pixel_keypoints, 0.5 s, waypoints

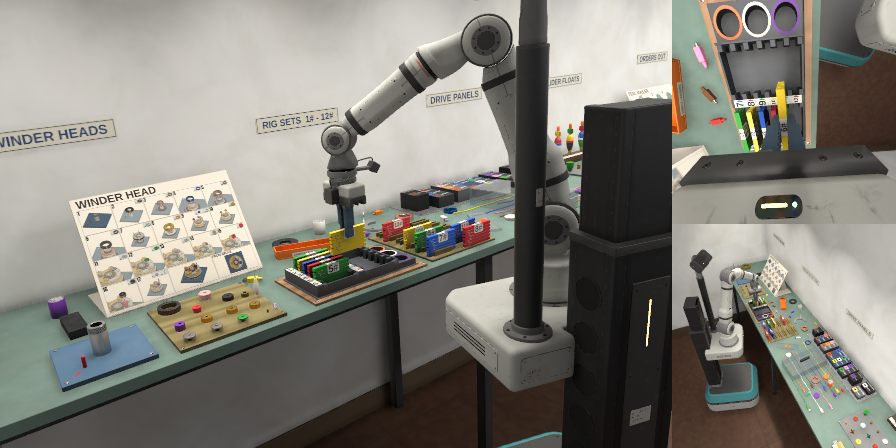R 27 18 1290, 9 95 29, 56 19 -81, 9. Base. Camera 509, -8 -95 -28

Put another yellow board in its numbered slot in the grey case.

R494468468496541466500543471
